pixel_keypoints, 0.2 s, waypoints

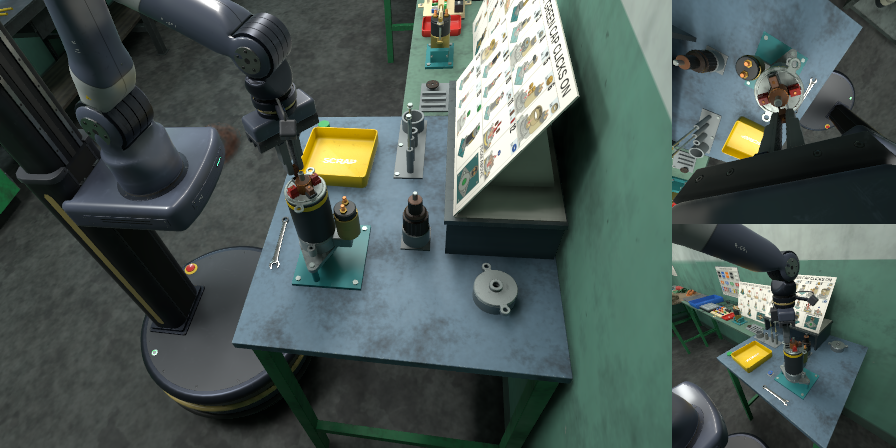R -75 -104 821, 13 64 76, -81 51 -29, 9. Base. Camera 793, -14 -63 -76

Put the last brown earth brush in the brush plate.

R442330504462408503451418505 B500500500
